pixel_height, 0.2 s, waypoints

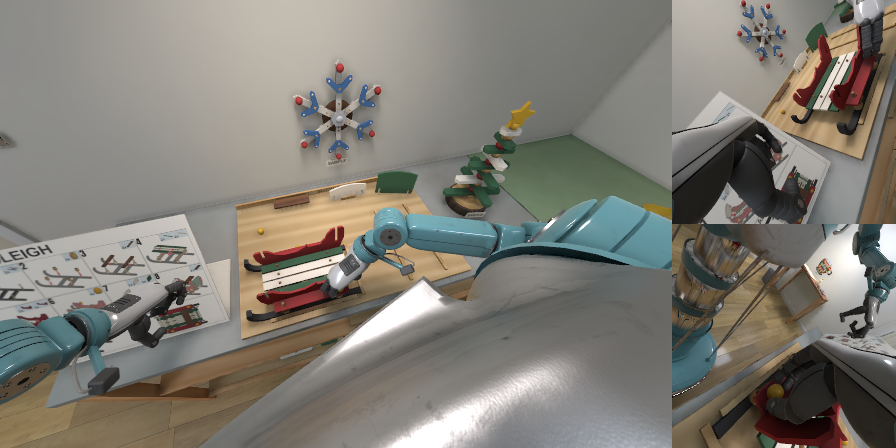R 11 559 234, -9 98 15, -84 0 -54, 23, tips 15 29 125, 24 67 126, 6 66 126. L -337 486 134, 1 100 0, -18 0 -98, 27, tips 16 -18 107, 16 -76 108, 6 -43 74. Base. Head -35 52. Camera 652, 0 79 62, 100 0 0

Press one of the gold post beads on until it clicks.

R339283099500501500503t500498500i500500500m500500500 L173316166t500500501i499500500m500500500 B500500500
